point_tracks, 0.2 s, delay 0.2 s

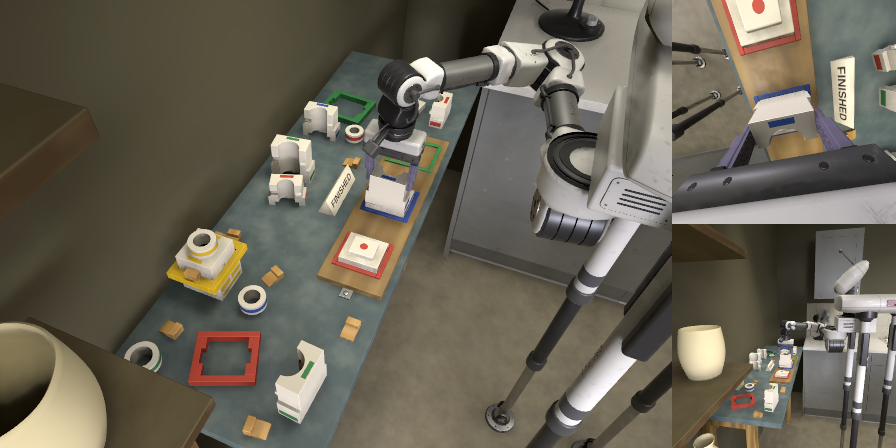R 111 -94 1062, -1 67 74, -92 -30 25, 76. Base. Camera 830, 0 -67 -74
0: (394.6, 130.4, 0.973)
1: (411.3, 183.7, 1.050)
2: (367.3, 171.0, 1.075)
base: (0.000, 0.000, 0.000)

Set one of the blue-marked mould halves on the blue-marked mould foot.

0: (394.1, 130.7, 0.979)
1: (409.0, 183.1, 1.056)
2: (369.8, 172.2, 1.078)
